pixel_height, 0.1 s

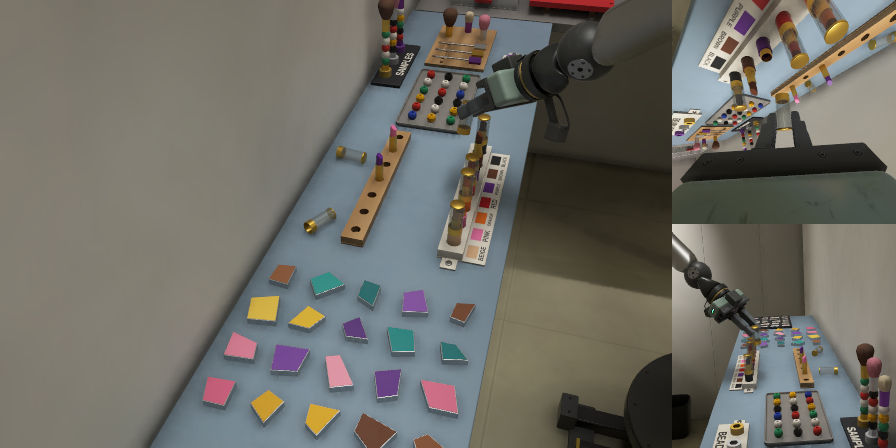R 199 548 928, -54 67 51, -79 -21 -57, 20. Base. Camera 689, -2 64 77, 100 3 0

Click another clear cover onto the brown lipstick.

R485102142519490487480 B500500500
